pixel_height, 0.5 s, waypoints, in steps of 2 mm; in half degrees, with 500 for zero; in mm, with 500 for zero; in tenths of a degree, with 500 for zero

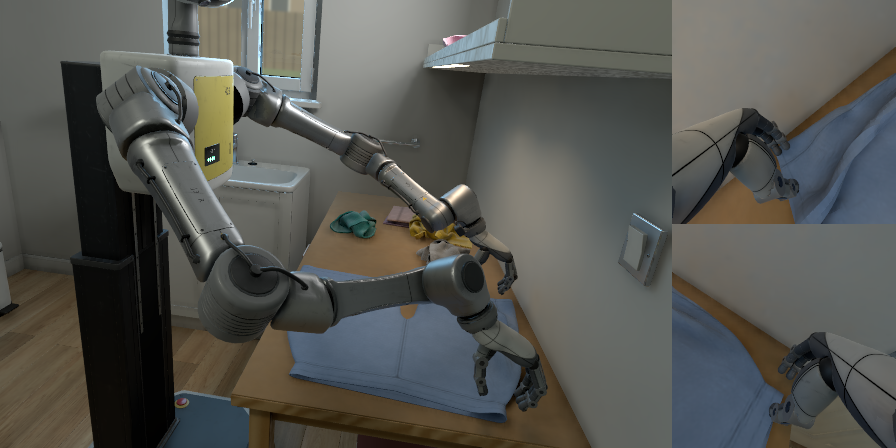R 332 513 651, 2 100 -1, 98 -2 -22, 45, tips 14 20 134, 25 82 135, 6 82 135, -11 82 131. L 438 507 1055, 0 100 0, -97 0 22, 45, tips 14 -20 134, 25 -81 135, 6 -82 135, -11 -82 131. Base. Camera 1363, 3 33 94, 100 -8 0

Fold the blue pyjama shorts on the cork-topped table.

R499400413t500500500m500500500r500500500 L493298410500500498501t500500500i500500500m500500500r500500500 B500500500
